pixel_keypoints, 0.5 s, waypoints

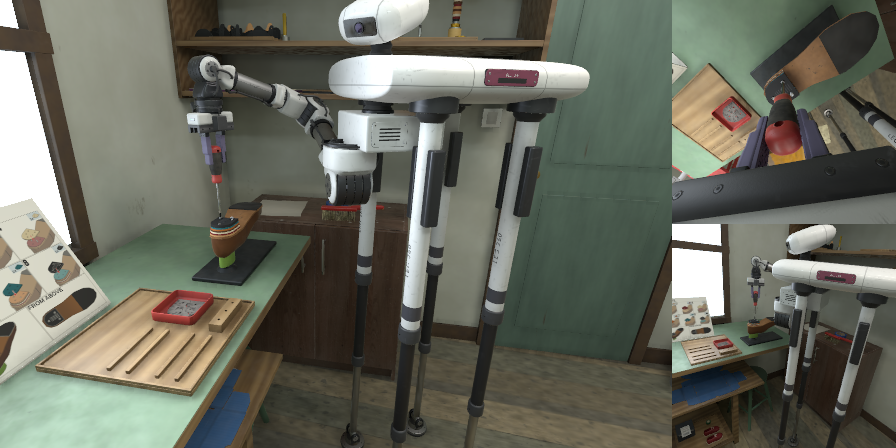R -325 -176 1010, 1 94 33, 56 -28 78, 31. Base. Camera 521, 2 -94 -35

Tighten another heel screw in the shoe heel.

R375331500371400514387400482 B500500500
